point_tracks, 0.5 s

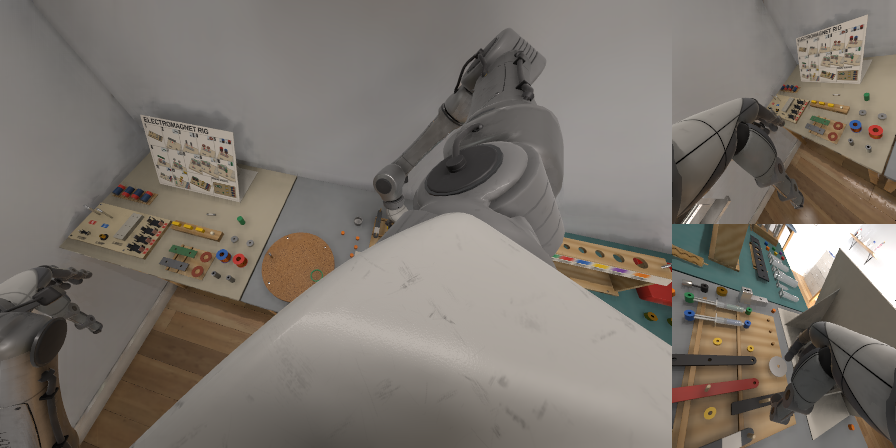R 228 39 816, -5 50 86, 62 70 -37, 38, tips 13 14 128, 16 88 129, 7 47 80, -11 44 71. L -477 146 432, 0 50 87, 69 62 -36, 104, tips 9 10 133, 25 -112 135, 6 -113 135, -11 -113 131. Base. Head -44 60. Camera 840, 0 -50 -87
0: (408.5, 216.5, 0.712)
1: (391.8, 228.2, 0.826)
2: (403.3, 239.5, 0.805)
3: (0.013, 0.014, 0.128)
4: (0.016, 0.088, 0.129)
5: (0.007, 0.047, 0.080)
6: (-0.011, 0.044, 0.071)
10: (8.9, 281.6, 0.328)
11: (97.5, 323.7, 0.410)
12: (78.3, 275.9, 0.454)
13: (0.009, 0.010, 0.133)
14: (0.025, -0.112, 0.135)
15: (0.006, -0.113, 0.135)
16: (-0.011, -0.113, 0.131)
base: (0.000, 0.000, 0.000)
head: (-0.768, 1.047)

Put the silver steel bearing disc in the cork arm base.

0: (414.6, 240.2, 0.705)
1: (400.6, 247.3, 0.823)
2: (407.9, 261.8, 0.796)
3: (0.013, 0.013, 0.128)
6: (-0.011, 0.043, 0.071)
10: (8.9, 281.5, 0.328)
11: (97.5, 323.6, 0.410)
12: (78.3, 275.7, 0.454)
head: (-0.767, 1.047)
